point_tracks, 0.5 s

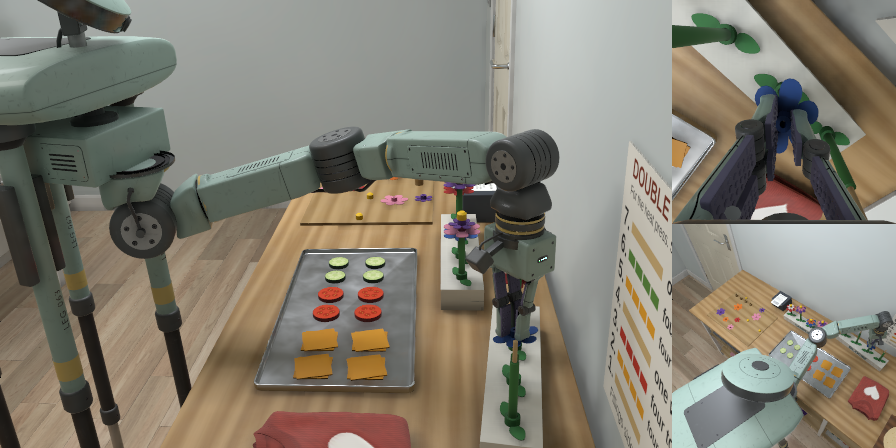R 256 143 963, 8 91 40, 52 31 -80, 11. Base. Camera 1479, -7 -91 -40
0: (518.0, 247.4, 0.915)
1: (507.5, 318.9, 0.975)
2: (523.2, 328.1, 0.951)
base: (0.000, 0.000, 0.000)

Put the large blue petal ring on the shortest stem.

0: (518.4, 250.3, 0.917)
1: (508.1, 321.6, 0.977)
2: (522.9, 330.4, 0.953)
